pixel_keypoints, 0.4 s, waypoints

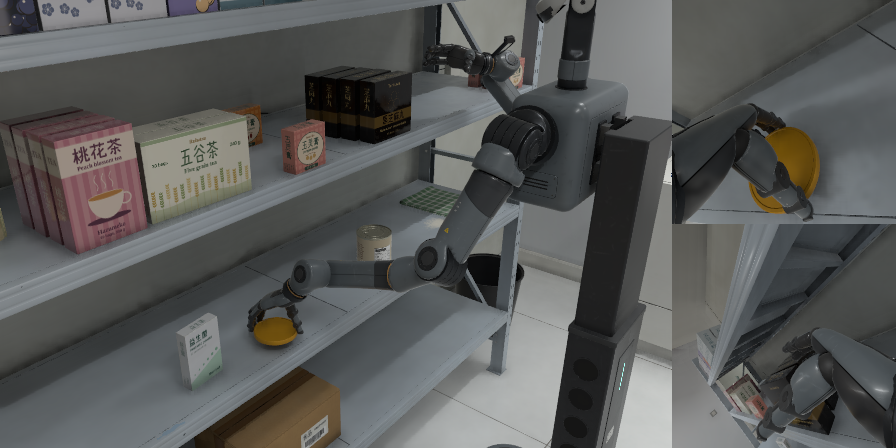R 311 -452 1746, -55 41 -73, -81 -48 34, 96, tips 17 -13 122, 29 106 124, 6 107 125, -18 107 121. L -156 271 1683, 0 89 46, 94 15 -29, 96, tips 18 16 121, 29 -105 124, 6 -110 123, -18 -107 121. Camera 976, -2 -91 -41

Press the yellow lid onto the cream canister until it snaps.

R627242500 L473535533489599532455582536t500484504i500506502m500505501r500503501
